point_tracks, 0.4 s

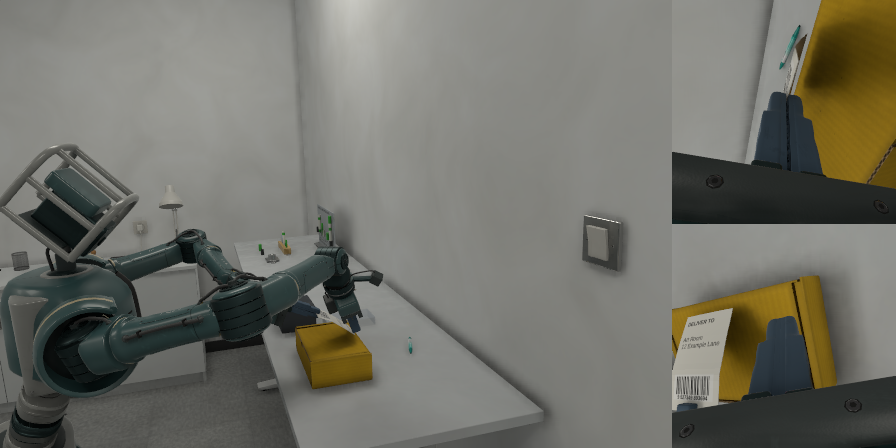R 45 242 1229, 27 78 56, 24 51 -83, 0. L -55 226 1333, 90 33 28, -36 93 7, 0. Base. Camera 615, -5 -98 -18
0: (340.5, 289.2, 1.161)
1: (352.8, 322.4, 1.237)
2: (355.1, 328.1, 1.220)
10: (269.7, 297.7, 1.299)
11: (312.1, 314.7, 1.334)
12: (314.9, 307.5, 1.332)
base: (0.000, 0.000, 0.000)

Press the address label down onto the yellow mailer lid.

0: (334.1, 283.4, 1.243)
1: (345.9, 314.7, 1.319)
2: (348.1, 320.3, 1.301)
10: (265.6, 313.2, 1.305)
11: (307.9, 329.7, 1.339)
12: (310.7, 322.5, 1.338)
